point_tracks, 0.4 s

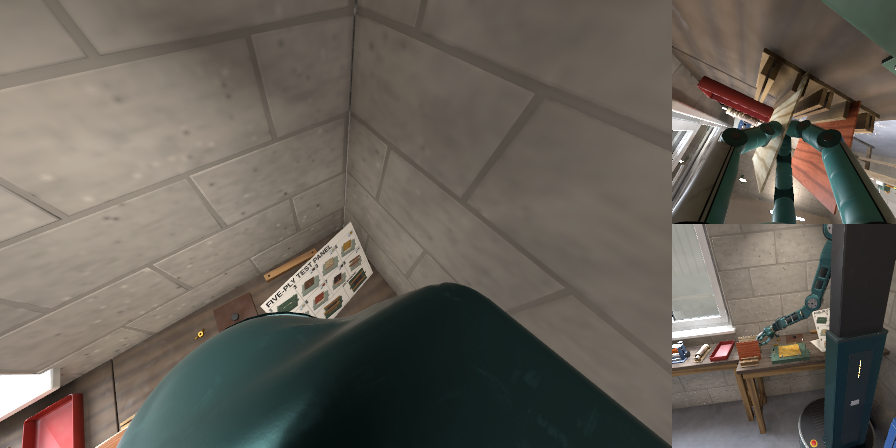R -540 573 662, -64 72 27, 55 67 -50, 5, tips 0 -12 153, 9 5 154, -9 5 153. Base. Camera 968, 0 -55 -83
0: (170.3, 395.8, 0.630)
1: (151.7, 412.2, 0.669)
2: (152.9, 421.5, 0.656)
3: (0.000, -0.012, 0.153)
4: (0.009, 0.005, 0.154)
5: (-0.009, 0.005, 0.153)
base: (0.000, 0.000, 0.000)

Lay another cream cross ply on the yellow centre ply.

0: (170.3, 395.8, 0.631)
1: (151.5, 410.6, 0.671)
2: (153.2, 423.2, 0.654)
3: (0.000, 0.013, 0.139)
4: (-0.020, -0.011, 0.131)
5: (0.019, -0.010, 0.131)
